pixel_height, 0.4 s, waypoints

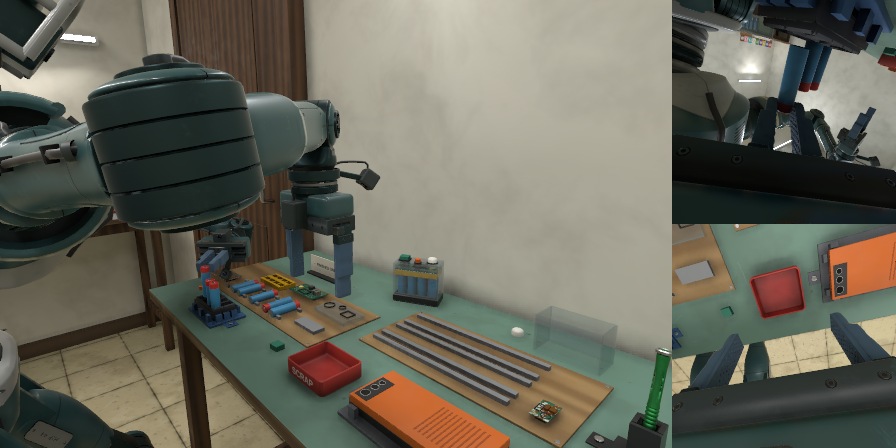R -31 189 536, 0 100 0, 62 0 -78, 99. L -276 249 797, -11 9 -99, 99 1 -11, 16. Base. Camera 347, -1 21 98, 100 3 0

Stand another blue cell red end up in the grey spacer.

R317276158500500499500 L206271084500500500492 B500500500
